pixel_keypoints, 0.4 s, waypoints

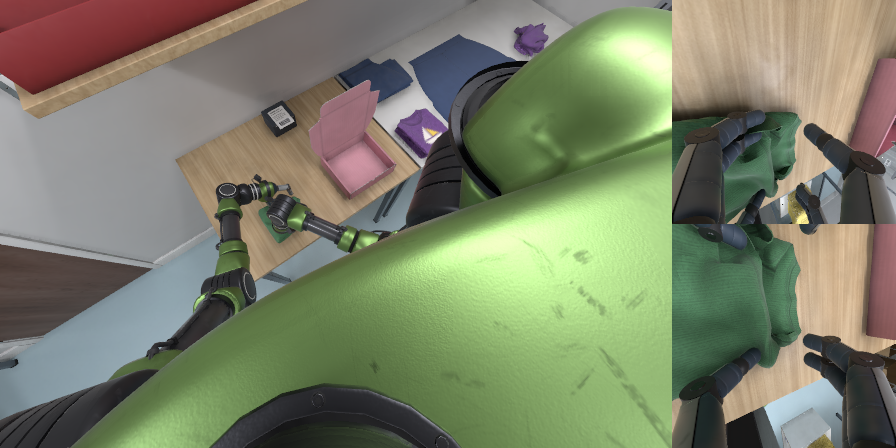R -147 -15 905, 29 -8 95, 73 -62 -28, 46, tips 0 -34 145, 12 29 146, -12 29 146. L -214 -111 937, 42 8 90, 77 -56 -31, 44, tips 0 31 145, 12 -29 146, -12 -32 147. Base. Camera 1700, 0 -31 -95

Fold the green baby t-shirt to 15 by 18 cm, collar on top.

R448495499459498497468486500t500504500i500501500m500500500 L428450499453453501444464497t500501500i500499500m500503500 B500500500
